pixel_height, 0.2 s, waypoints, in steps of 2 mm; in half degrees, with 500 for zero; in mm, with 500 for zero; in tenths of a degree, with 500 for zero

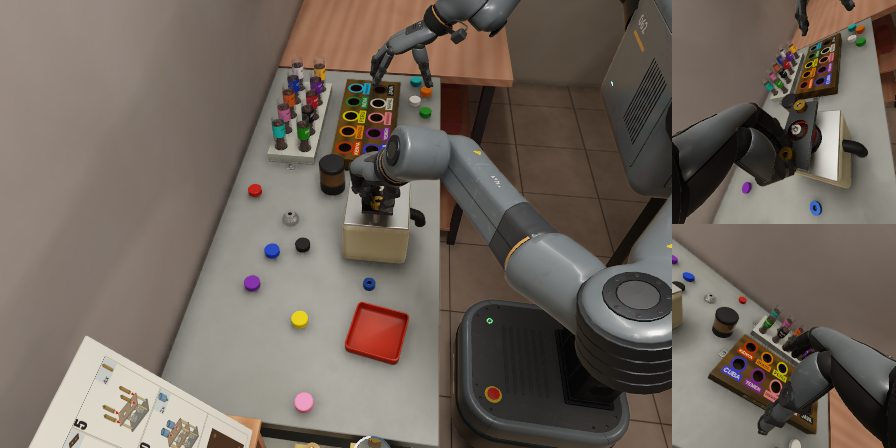R 135 646 968, 0 100 0, -99 0 17, 96, tips 17 -13 122, 29 106 123, 6 107 125, -18 107 121. L 62 665 622, 2 100 -1, 54 -2 -84, 16, tips 16 -27 123, 25 -61 124, 6 -60 124, -13 -42 57. Base. Camera 1642, -2 76 65, 100 2 0

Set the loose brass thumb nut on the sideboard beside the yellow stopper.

R401079498 L377198487500452501485t503484496i499506498m500508497r500501501 B500500500
